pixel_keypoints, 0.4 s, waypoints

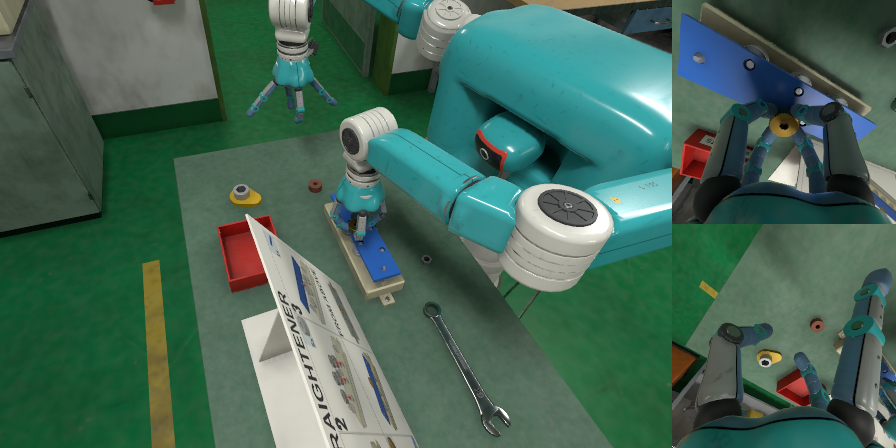R -92 -249 858, -6 66 75, 34 72 -60, 38, tips 0 -26 123, 92 0 112, 0 26 123, -96 0 109. L 39 4 752, -5 66 75, 100 -2 9, 24, tips 0 19 121, 19 0 122, 0 -19 122, -19 0 122. Base. Camera 640, 5 -66 -75

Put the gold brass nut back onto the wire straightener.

R456252500454321498461341502t500500500i504500496m500500500r501500500 L525433501526506492512497509t500498499i497500499m500503499r504500499 B500500500
